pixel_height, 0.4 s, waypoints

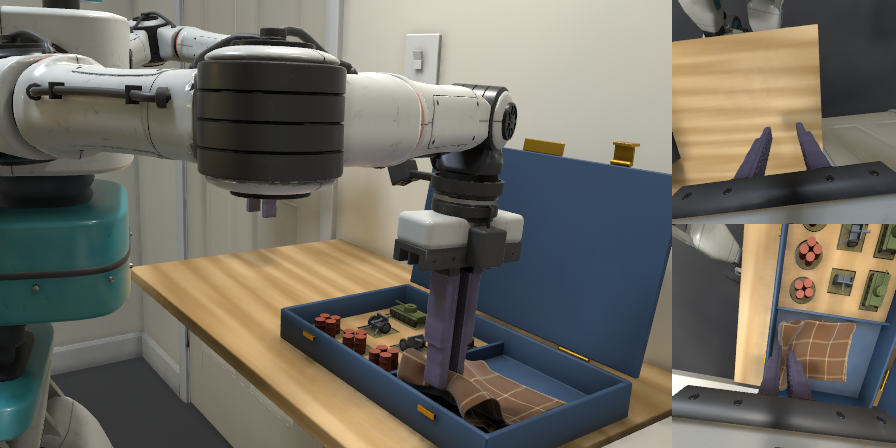R 121 306 650, -5 100 -4, 83 6 56, 11. L -123 257 1188, 0 100 -1, -59 0 81, 44. Base. Camera 364, 1 23 97, 100 -3 0

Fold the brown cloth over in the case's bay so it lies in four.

R444356074501500499495 B500500500
